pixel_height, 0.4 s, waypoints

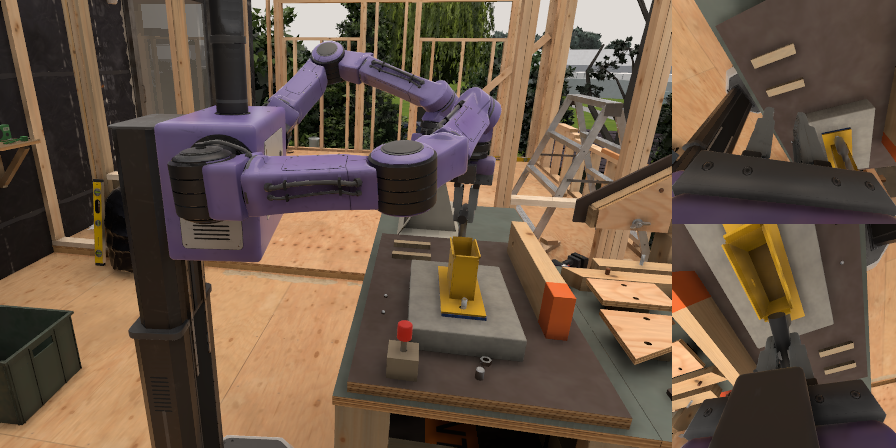R 270 298 892, 0 100 0, -94 0 35, 17. L 229 291 1119, -13 98 -15, 76 0 -65, 27. Base. Camera 504, 0 34 94, 100 -1 0

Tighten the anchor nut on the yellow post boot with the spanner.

R463215205500563500483 L423183213 B500500500
